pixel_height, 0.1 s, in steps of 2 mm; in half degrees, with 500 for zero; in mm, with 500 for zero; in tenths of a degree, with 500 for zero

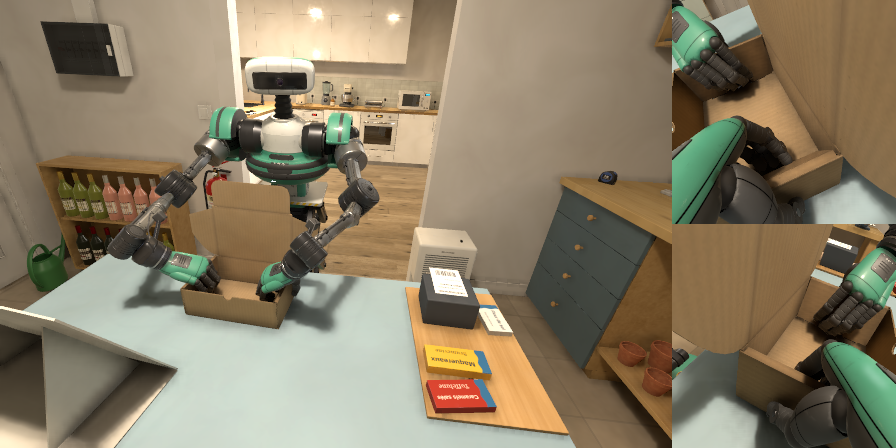R -329 513 691, 10 91 39, 100 -8 -6, 2, tips 20 41 122, 16 59 125, 4 58 123, -12 56 121, -27 55 109. L -112 510 655, 16 93 33, 98 -9 -20, 38, tips 15 -23 123, 21 -72 125, 4 -81 125, -12 -83 121, -27 -76 109. Base. Camera 1341, 2 43 90, 100 -4 0

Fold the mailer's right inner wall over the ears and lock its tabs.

R207284407501501501498t500529484i503479492m500495498r500496499l500500500 L285292414503501497488t500492499i500507499m500504500r500502500l500503500 B500500500
